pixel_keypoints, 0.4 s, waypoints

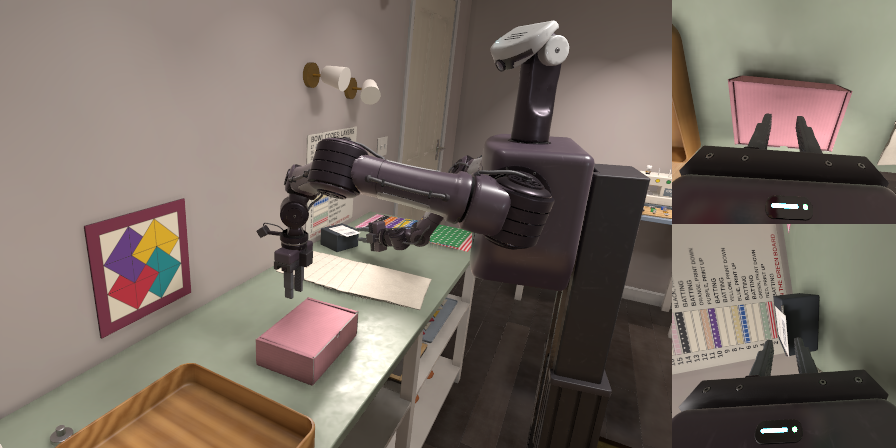R 98 40 1791, -64 -7 76, 9 98 17, 30. L -107 167 1144, -3 95 32, 45 -27 85, 35. Base. Camera 1517, 4 -95 -32

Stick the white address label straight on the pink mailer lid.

R538523518517506515517523517 L458531499 B500500500
